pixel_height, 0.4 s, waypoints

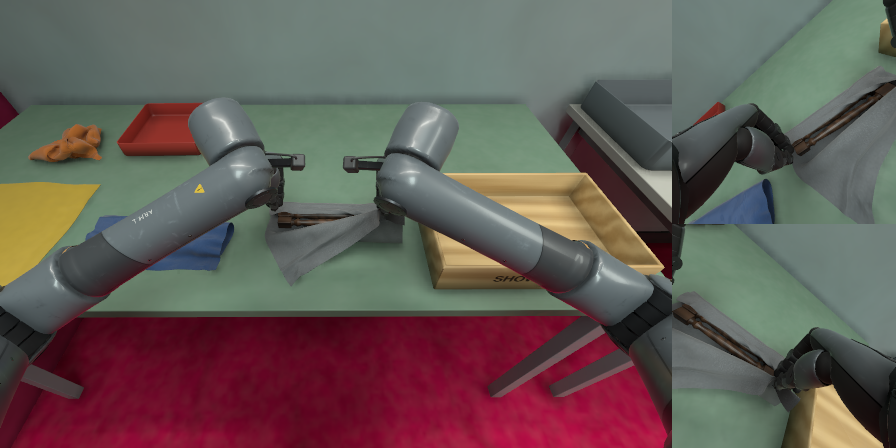R 93 426 423, 0 100 -9, 3 9 100, 0, tips 16 40 125, 24 53 126, 6 52 125, -13 48 121. L -119 425 431, 1 100 -9, -3 -9 -100, 0, tips 16 -42 124, 24 -52 125, 6 -51 124, -13 -51 121. Base. Head 0 49. Camera 536, 0 75 66, 100 0 0

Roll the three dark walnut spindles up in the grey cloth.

R384201112500500500501t502517495i499490497m500496498r499500500 L274198114t501497499i500502499m500501500r500500500 B500500501 E500500
